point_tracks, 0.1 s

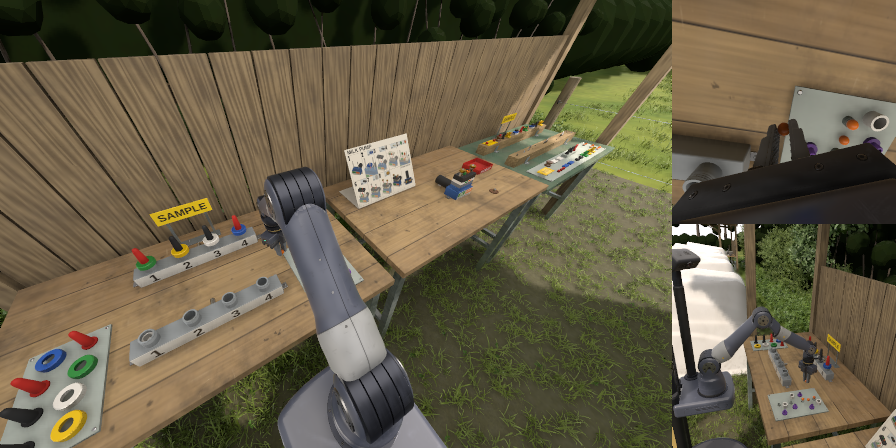R -212 103 872, 0 74 67, 52 -57 63, 16. Base. Camera 1579, 0 -74 -67
0: (274.8, 227.0, 0.792)
1: (277.3, 252.6, 0.860)
2: (283.6, 246.6, 0.883)
base: (0.000, 0.000, 0.000)

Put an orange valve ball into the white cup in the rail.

0: (261.7, 231.9, 0.757)
1: (265.8, 257.6, 0.828)
2: (271.9, 252.3, 0.847)
